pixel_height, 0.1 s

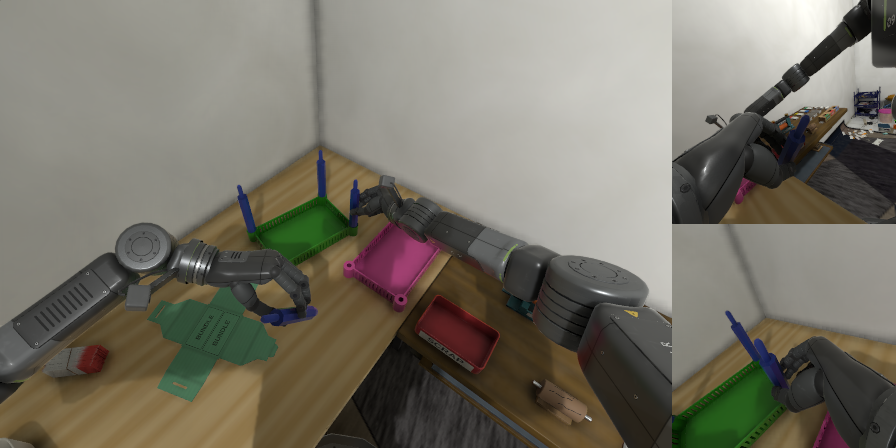R 54 588 586, -73 63 25, 33 1 95, 19, tips 16 29 124, 22 64 127, 4 62 126, -13 54 121, -28 56 110. L -68 458 227, 55 76 -34, -83 48 -28, 17, tips 15 -30 124, 21 -62 125, 4 -62 125, -12 -57 122, -28 -59 109. Base. Head 8 48. Camera 694, 0 75 67, 100 0 0

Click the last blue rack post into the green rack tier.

R356205108500500500503t501499500i500502500m500503500r500504500l500504500 L290312236500500500485t501488497i500507498m500505497r500499500 B500500500
